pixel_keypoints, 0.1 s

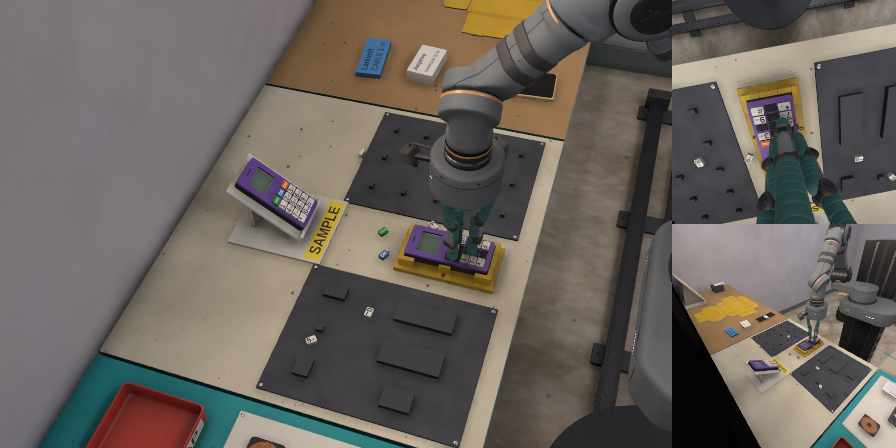R 190 33 1256, 7 64 77, 21 74 -64, 19. Camera 1830, -7 -65 -76

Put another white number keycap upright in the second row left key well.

R629459499622525498628551500
